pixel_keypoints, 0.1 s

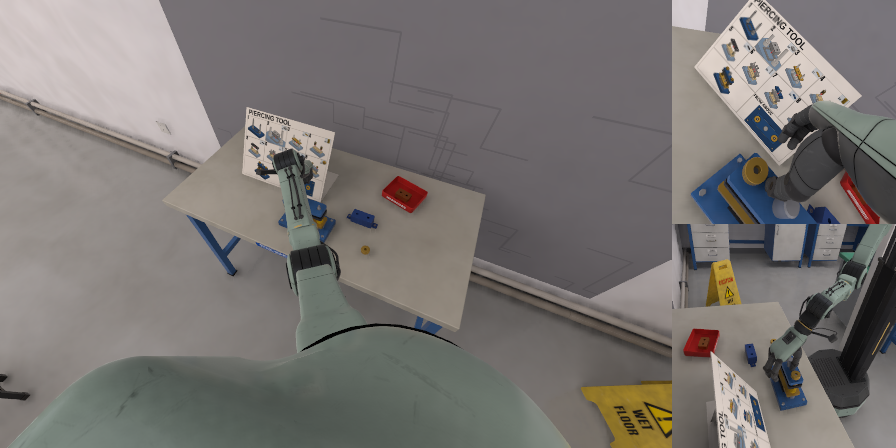R -140 -138 1032, 0 59 81, 14 -80 58, 59, tips 20 17 149, 31 95 149, 8 95 149, -13 49 80. Base. Camera 1713, 0 -59 -81

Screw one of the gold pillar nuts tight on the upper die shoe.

R457410497459456501462436495t500500500i500500500m500499500r500500500 B500500500
